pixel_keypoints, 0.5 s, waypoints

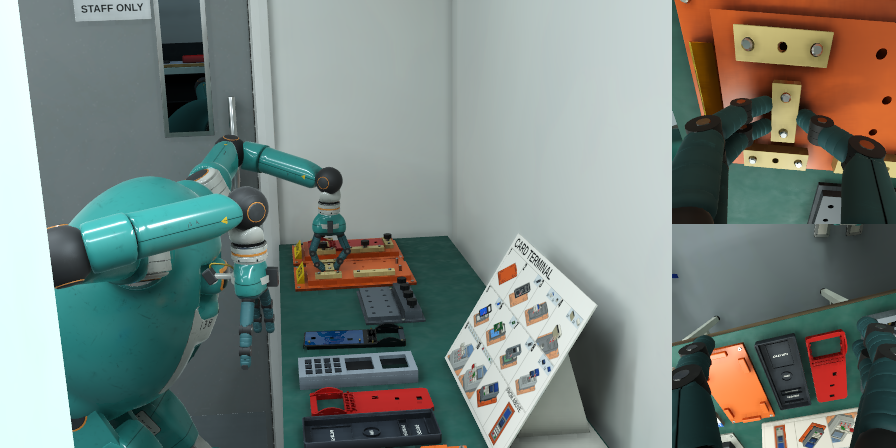R -138 200 1431, 3 96 27, 12 -27 96, 126, tips 0 -75 146, 12 74 147, -12 74 147. L -18 111 2276, 0 97 26, 100 -2 8, 21, tips 0 20 145, 12 -18 147, -12 -18 146. Base. Camera 720, -4 -97 -25

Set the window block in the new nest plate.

R415573501409698500427649500 L491481497501544497483545497t500502500i500496500m500496500 B500500500
